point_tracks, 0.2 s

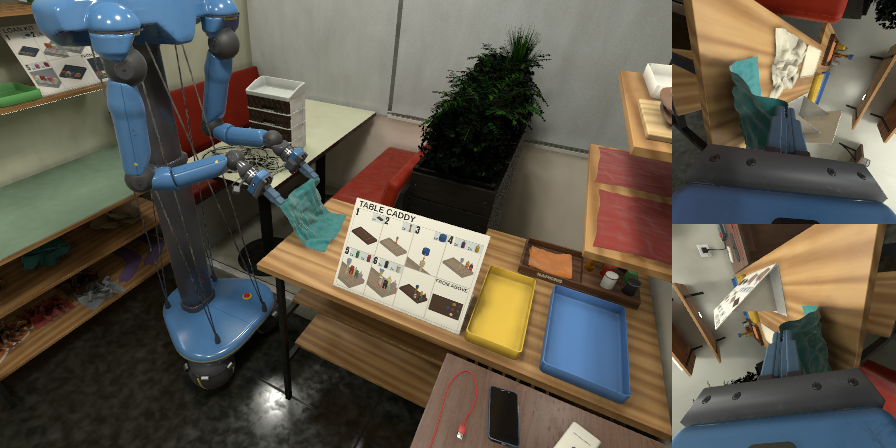R -200 -78 1423, 74 68 -4, -48 56 68, 2. L -89 -188 1590, 74 67 -4, 48 -56 -68, 2. Base. Camera 915, 2 -83 -56
0: (254.6, 178.6, 1.428)
1: (280.2, 199.3, 1.416)
2: (277.9, 202.9, 1.431)
10: (290.7, 155.9, 1.595)
11: (313.9, 174.2, 1.583)
12: (311.5, 177.7, 1.598)
base: (0.000, 0.000, 0.000)

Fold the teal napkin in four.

0: (252.7, 171.6, 1.390)
1: (278.8, 193.2, 1.379)
2: (276.6, 196.6, 1.393)
10: (290.0, 149.0, 1.560)
11: (313.5, 168.0, 1.549)
12: (311.3, 171.3, 1.562)
